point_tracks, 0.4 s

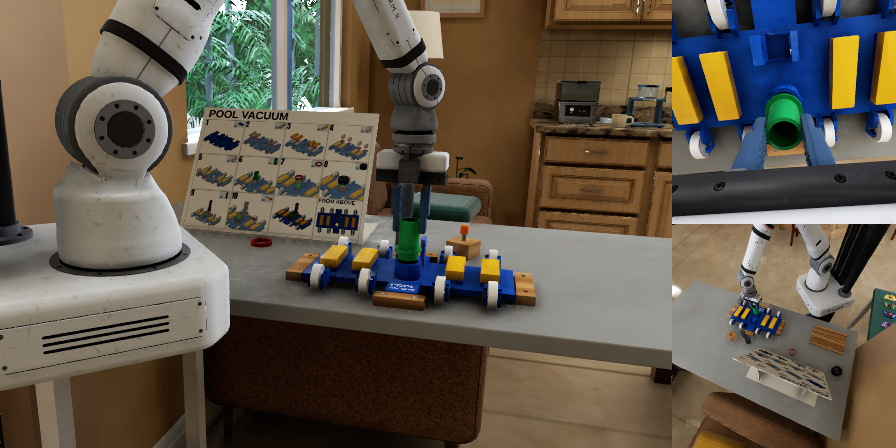R 122 1 991, -2 97 25, 96 8 -26, 32. Base. Camera 1169, 2 -97 -24
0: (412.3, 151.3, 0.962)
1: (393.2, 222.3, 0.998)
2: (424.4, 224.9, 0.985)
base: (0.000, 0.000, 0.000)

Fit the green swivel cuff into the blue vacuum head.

0: (412.1, 154.7, 0.964)
1: (396.0, 225.7, 0.999)
2: (421.1, 227.8, 0.988)
